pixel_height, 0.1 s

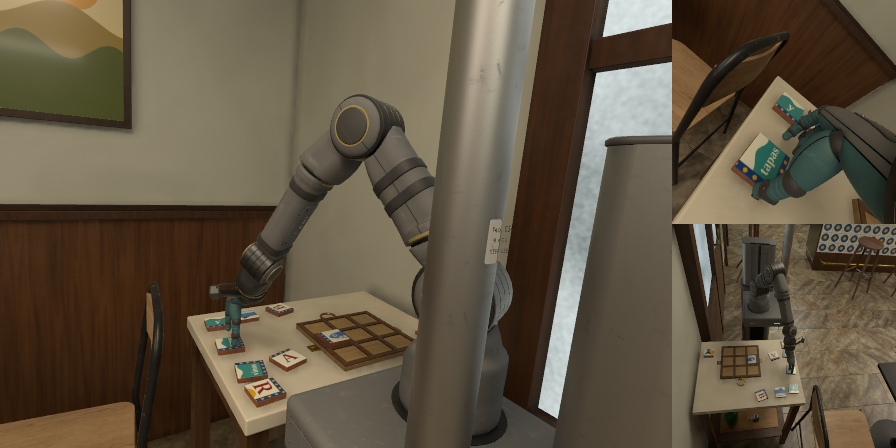R -196 372 764, -9 99 -4, -42 0 91, 41, tips 13 3 105, 13 76 106, 5 37 62. Base. Camera 405, 1 15 99, 100 -8 0

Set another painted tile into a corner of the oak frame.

R230337022500501500503t500498500i500502500m500500500 B500500500
